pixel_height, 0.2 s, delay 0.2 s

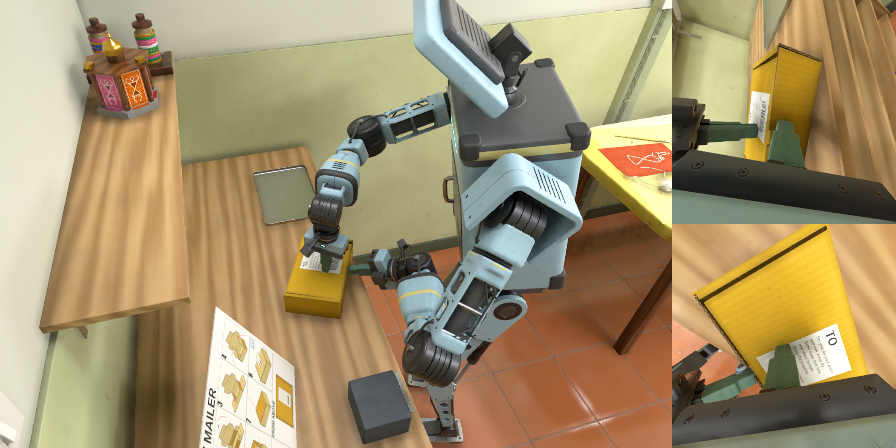R -30 1011 929, -2 100 0, -92 -2 38, 0. L 49 1036 941, -83 41 37, 38 91 -15, 0. Base. Camera 1095, 0 67 74, 100 0 0

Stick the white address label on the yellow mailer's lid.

R334268079500500498500 L352269060500500501501
